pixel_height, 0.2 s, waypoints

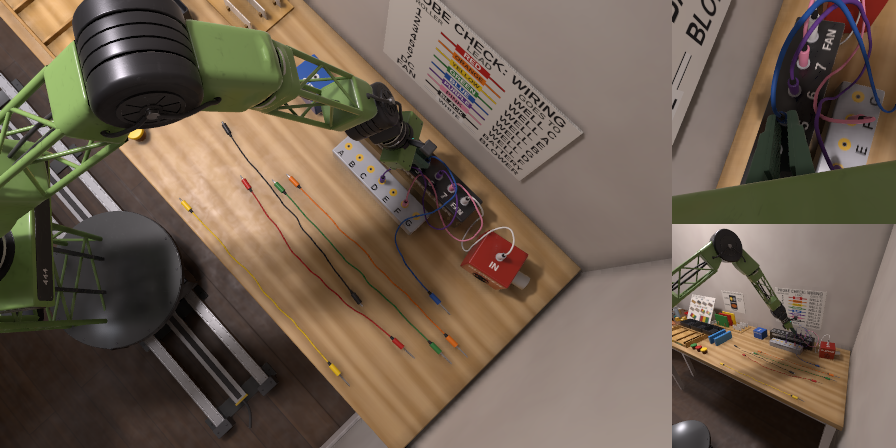R 171 1094 323, 57 81 -17, -29 0 -96, 11. Camera 1188, -3 99 17, 100 3 0

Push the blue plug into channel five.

R426161096500500501489
